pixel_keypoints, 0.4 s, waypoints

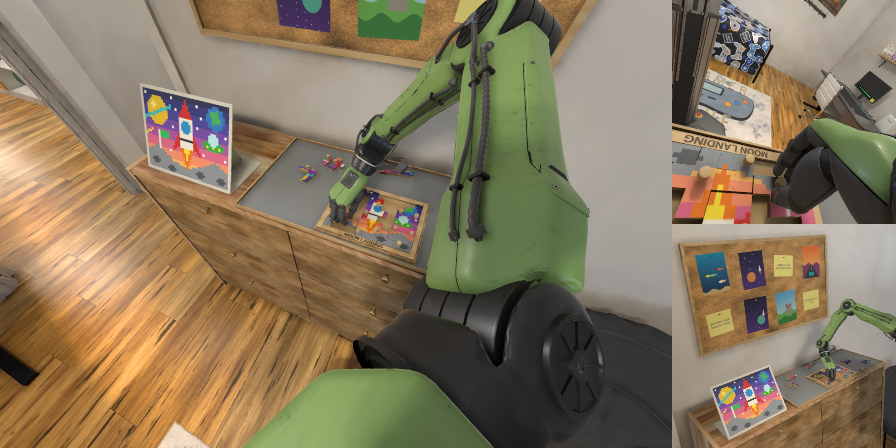R 29 -19 674, -2 61 79, -75 51 -42, 12, tips 15 33 125, 24 60 126, 6 61 125, -10 41 64. Base. Head -40 52. Camera 558, 0 -62 -79

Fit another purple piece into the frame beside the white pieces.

R513430473515476479504487473t500498500i500502500m500501500r500500501 B500500500 E501500
